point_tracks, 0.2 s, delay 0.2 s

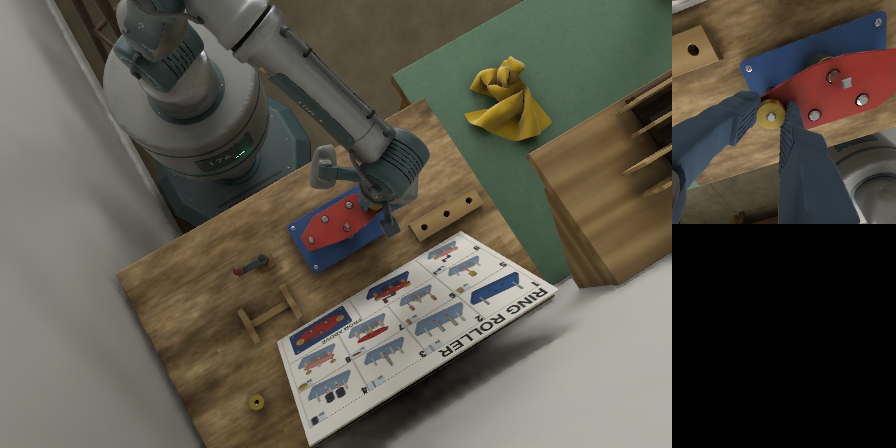R 59 -41 963, -8 17 98, -99 -8 -7, 26. Camera 1033, 0 -18 -98
0: (377.8, 184.8, 0.845)
1: (379.4, 201.7, 0.964)
2: (354.8, 199.5, 0.961)

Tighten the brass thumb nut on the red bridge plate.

0: (378.8, 184.2, 0.845)
1: (377.0, 203.7, 0.964)
2: (361.9, 191.5, 0.965)
